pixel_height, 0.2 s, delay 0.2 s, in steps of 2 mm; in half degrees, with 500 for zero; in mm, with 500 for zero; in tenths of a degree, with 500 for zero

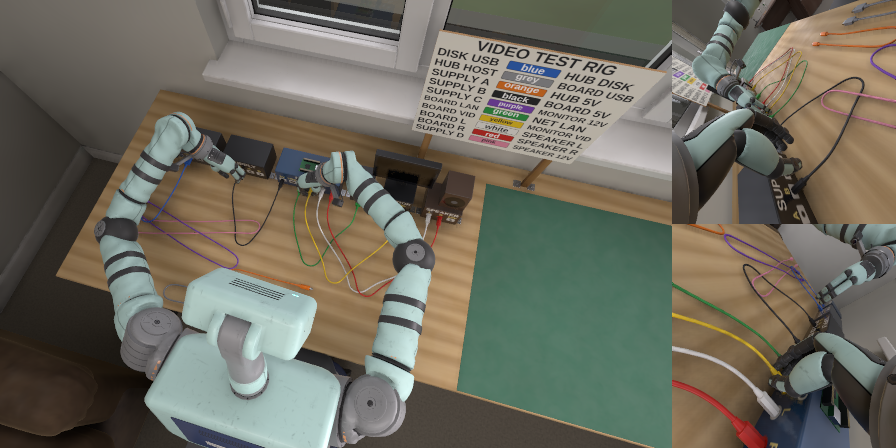R -87 997 508, 1 100 8, -98 -1 19, 5, tips 15 31 104, 20 48 106, 4 49 105. L -304 941 529, 2 100 5, -96 0 29, 20, tips 13 -23 105, 20 -56 105, 5 -56 106. Base. Camera 1792, -1 93 38, 100 1 0

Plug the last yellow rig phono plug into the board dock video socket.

R310192396500500499512t498491500i500507500m501507501 L231176425500500500501t500500500i501499500m500500500 B500500500
